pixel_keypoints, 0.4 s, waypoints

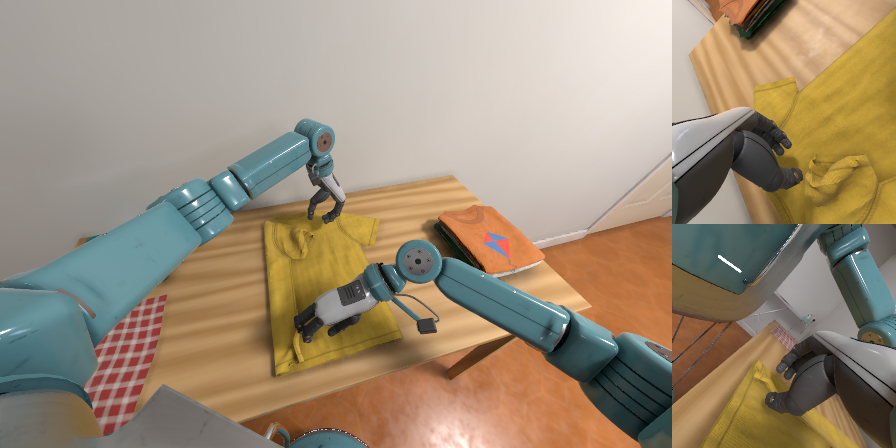R -28 201 442, -36 72 59, -89 -8 -44, 32, tips 15 23 124, 21 70 125, 4 70 125. L -46 -19 658, -47 72 51, -82 -14 -55, 32, tips 15 -23 124, 21 -71 125, 4 -70 125. Base. Head 20 46. Camera 527, 0 -70 -72

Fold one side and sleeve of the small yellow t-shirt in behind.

R518597472512648488483655492t500500500i500500500m500500500 L502424470479480492496481485t500500500i500500500m500500500 B500500500
